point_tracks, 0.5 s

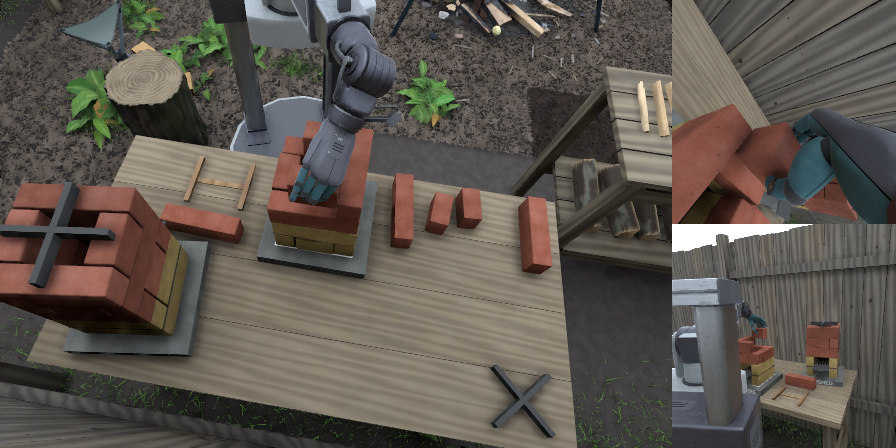R -40 -73 765, -46 34 82, -13 89 -44, 45, tips 15 16 122, 21 76 123, 4 76 123, -13 76 119, -28 100 99. Base. Camera 990, 4 -44 -90
0: (343.8, 154.5, 0.666)
1: (316.6, 170.7, 0.779)
2: (311.4, 199.2, 0.751)
3: (0.015, 0.016, 0.122)
4: (0.021, 0.076, 0.123)
5: (0.004, 0.076, 0.123)
6: (-0.013, 0.076, 0.119)
7: (-0.028, 0.100, 0.099)
base: (0.000, 0.000, 0.000)

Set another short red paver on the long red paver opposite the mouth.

0: (344.2, 163.2, 0.694)
1: (317.6, 179.7, 0.804)
2: (313.1, 201.1, 0.782)
3: (0.014, 0.041, 0.115)
4: (0.020, 0.063, 0.121)
5: (0.004, 0.067, 0.121)
6: (-0.012, 0.072, 0.119)
